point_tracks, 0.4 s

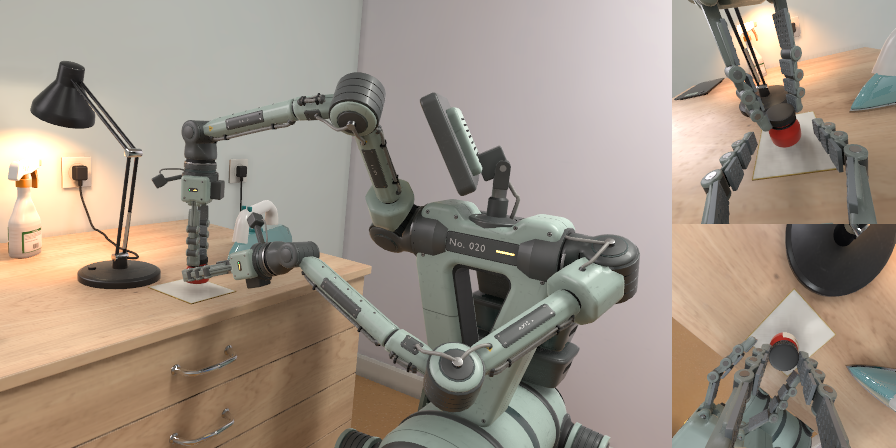R -283 59 1203, -8 98 20, 7 -19 98, 40. L -263 94 1194, -80 16 57, 56 -12 82, 82. Camera 1197, 8 -98 -19
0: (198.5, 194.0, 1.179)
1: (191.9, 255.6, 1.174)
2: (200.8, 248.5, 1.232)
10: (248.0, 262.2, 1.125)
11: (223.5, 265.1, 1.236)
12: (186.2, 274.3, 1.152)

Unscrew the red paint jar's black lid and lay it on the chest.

0: (198.5, 193.7, 1.179)
1: (192.7, 254.7, 1.178)
2: (200.3, 248.7, 1.228)
10: (239.4, 265.4, 1.140)
11: (212.0, 268.6, 1.241)
12: (182.7, 275.8, 1.175)
